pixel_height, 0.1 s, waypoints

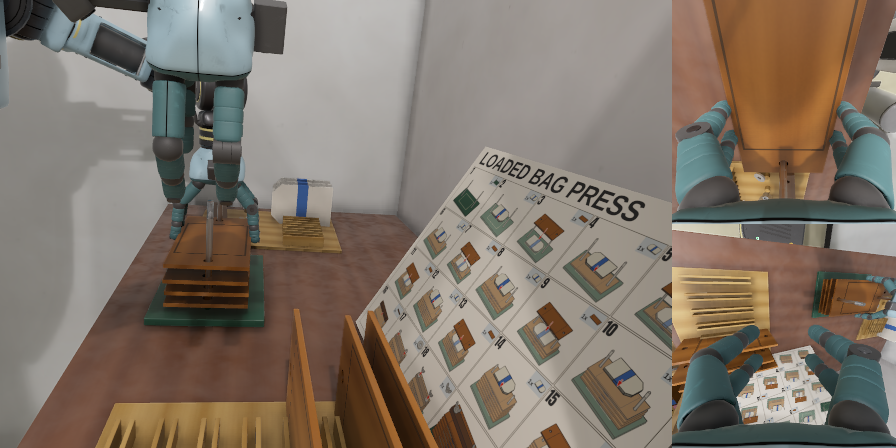R -97 68 385, -7 93 37, -17 -38 91, 50, tips 19 -33 131, 19 33 131, -19 33 131, -19 -33 131. L -170 245 767, 0 100 0, -99 0 -14, 107, tips 19 61 131, 19 -62 131, -19 -62 131, -19 61 131. Base. Camera 333, 3 27 96, 100 -10 0

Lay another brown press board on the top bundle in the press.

R203160265501500500501t500499500i500500500m500500500r500498499 L215232083500499500485t500486503i500526504m500525504r500476504 B500500500
